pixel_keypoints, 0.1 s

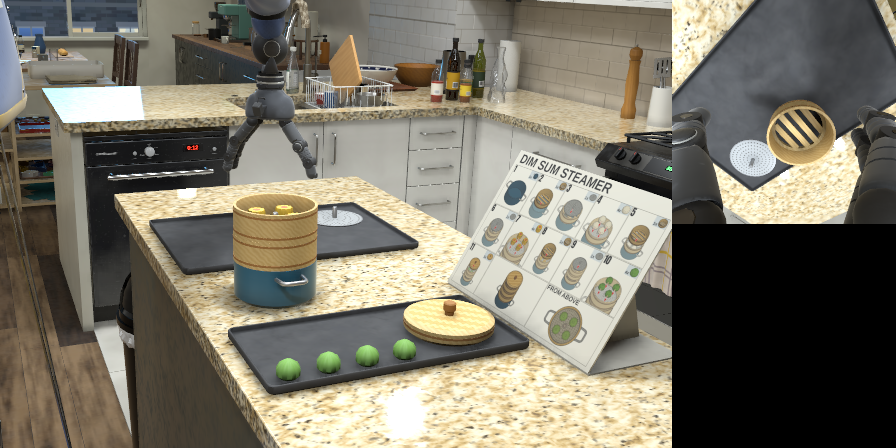R -148 -126 1816, -3 96 28, -94 -12 32, 152, tips 0 -100 172, 15 98 174, -15 98 173. Base. Camera 583, 3 -96 -29

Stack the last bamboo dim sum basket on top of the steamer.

R434342528466425525401412532t500500501i500500500m500500500 B500500500
